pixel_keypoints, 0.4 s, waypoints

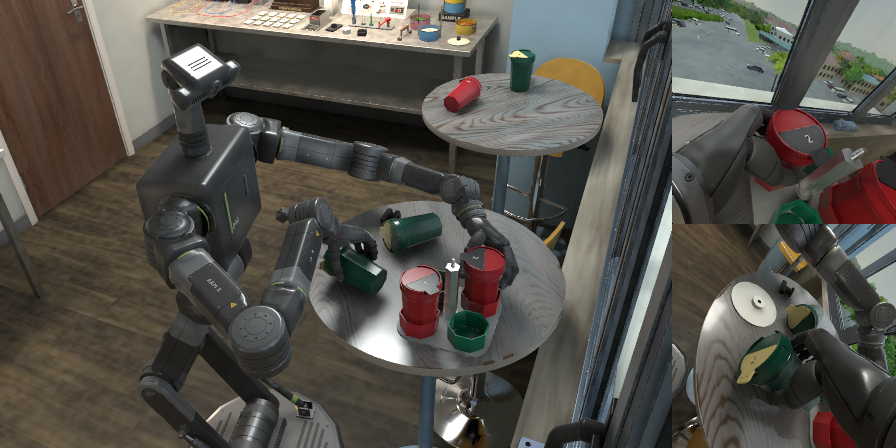R 34 95 1430, 18 84 50, 59 -50 63, 64, tips 16 7 125, 20 87 125, 4 86 125, -13 85 122, -28 83 110. L 313 113 1321, -31 90 -30, -90 -19 38, 68, tips 15 -4 124, 21 -87 125, 4 -86 125, -13 -84 122, -28 -81 109. Base. Camera 2014, -6 -81 -59

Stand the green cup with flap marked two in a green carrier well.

R513457438512534461534506446t501527497i500484499m500491499r500496499l500500500 L659502500623570502669586499t500507500i500492500m500490500r500488500l500488499
